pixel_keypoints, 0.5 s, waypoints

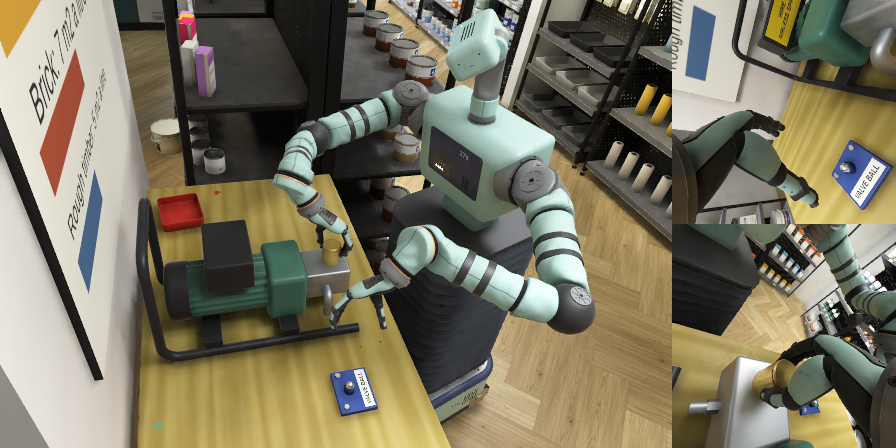R -9 57 1172, -7 77 63, 94 27 -22, 36, tips 17 15 104, 20 63 105, 6 64 105. L 46 199 994, -11 95 29, 98 6 17, 81, tips 13 10 103, 20 -89 104, 6 -90 105. Base. Camera 963, 7 -77 -63

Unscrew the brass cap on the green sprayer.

R500477497482534494509541501t499498500i500502500m500502500 L529565499546650499497648499t500500500i500500500m500500500 B500500500
